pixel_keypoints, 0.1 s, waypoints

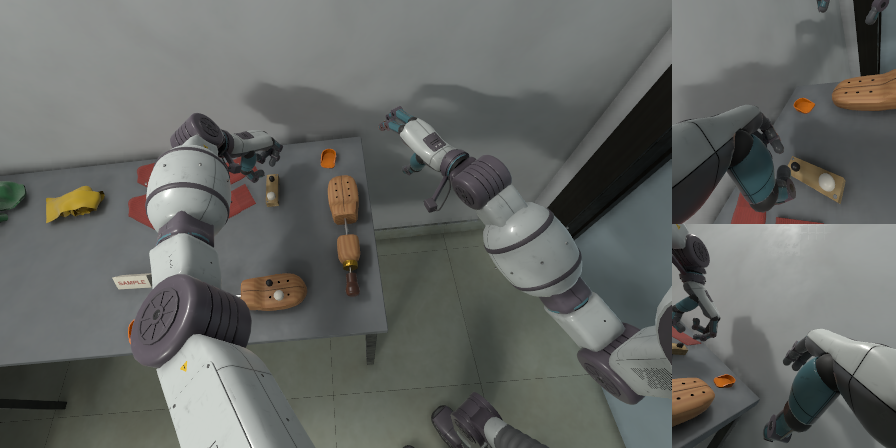R 152 -191 853, -27 -9 96, -46 -86 -22, 100, tips 21 -3 153, 30 118 155, 6 118 154. L -196 -152 969, 9 48 87, -59 73 -34, 11, tips 24 -36 133, 26 -81 135, 8 -55 93. Base. Camera 813, -8 -48 -87

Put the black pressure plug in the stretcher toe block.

R584374500569416500549351500t500500500i500500500m500499501 L423388527431434525437426522t500497500i500503500m500500500 B500500500
